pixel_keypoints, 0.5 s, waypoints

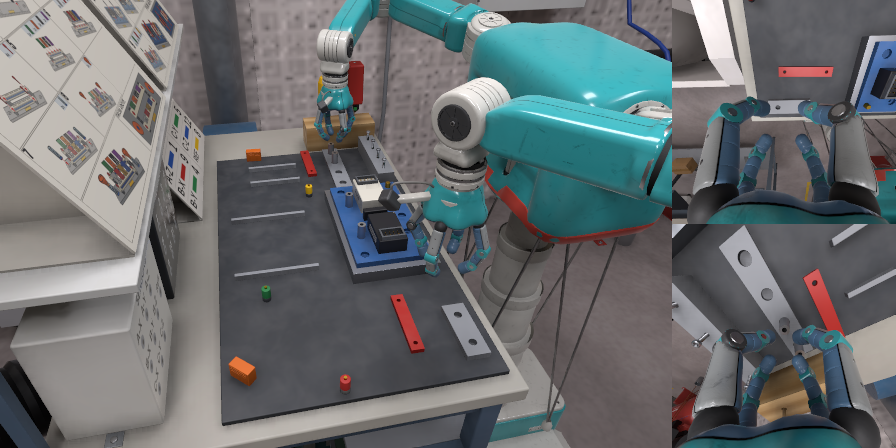R -3 -223 1200, 0 80 59, -45 -53 72, 30, tips 0 -21 123, 21 0 123, 0 22 124, -22 0 123. L 151 46 673, -1 80 60, -82 -35 45, 44, tips 0 29 123, 28 0 123, 0 -28 123, -28 0 123. Base. Camera 636, 1 -80 -60

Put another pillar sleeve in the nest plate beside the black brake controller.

R498325526503398525494385525t500500500i500500500m500500500r500500500 L620439500585534501630562498t500500501i500500500m500500500r500500500 B500500500
